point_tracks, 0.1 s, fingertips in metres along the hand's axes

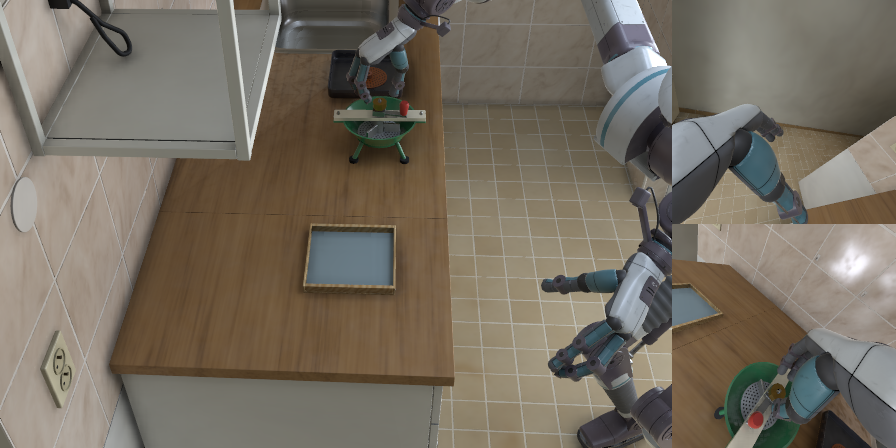R 98 -298 1872, 2 73 68, -98 14 -12, 42, tips 21 26 154, 34 89 154, 9 89 155. L 340 154 1283, -78 35 52, 5 -79 60, 119, tips 21 14 152, 30 -130 154, 6 -130 154. Base. Camera 1216, -3 -73 -68
0: (379.5, 43.1, 1.791)
1: (392.3, 88.5, 1.876)
2: (365.3, 91.9, 1.869)
3 thumb: (0.021, 0.026, 0.154)
4 index: (0.034, 0.089, 0.154)
5 middle: (0.009, 0.089, 0.155)
10: (631.1, 299.8, 1.221)
11: (550.8, 285.1, 1.325)
12: (560.9, 363.5, 1.241)
13 thumb: (0.021, 0.014, 0.152)
14 index: (0.030, -0.130, 0.154)
15 middle: (0.006, -0.130, 0.154)
base: (0.000, 0.000, 0.000)

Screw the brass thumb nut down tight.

0: (379.4, 49.6, 1.802)
1: (389.6, 94.8, 1.886)
2: (368.0, 97.5, 1.880)
3 thumb: (0.022, 0.034, 0.154)
4 index: (0.034, 0.084, 0.155)
5 middle: (0.009, 0.082, 0.155)
10: (630.8, 299.6, 1.222)
11: (550.7, 285.0, 1.326)
12: (560.7, 363.3, 1.242)
